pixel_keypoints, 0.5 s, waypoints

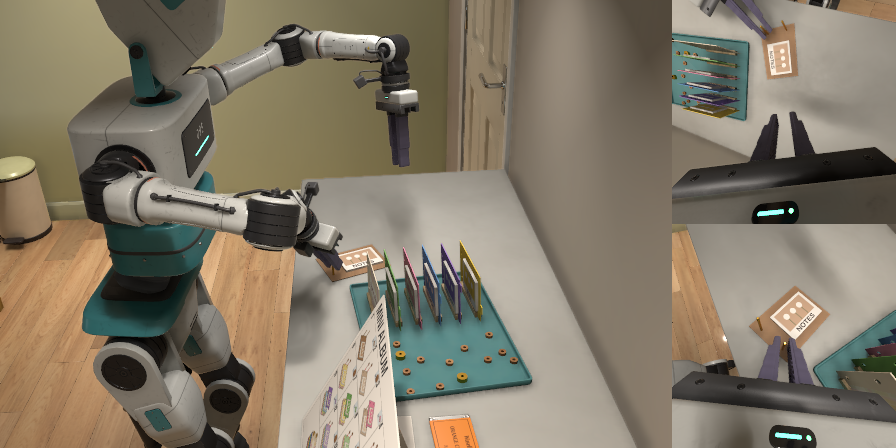R -7 89 1702, 35 47 81, 85 22 -49, 14. L 153 -150 1743, 10 96 28, -39 -22 89, 22. Base. Camera 1761, -6 -87 -49

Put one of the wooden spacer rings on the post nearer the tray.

R477513496488545498504552495 L560329500 B500500500
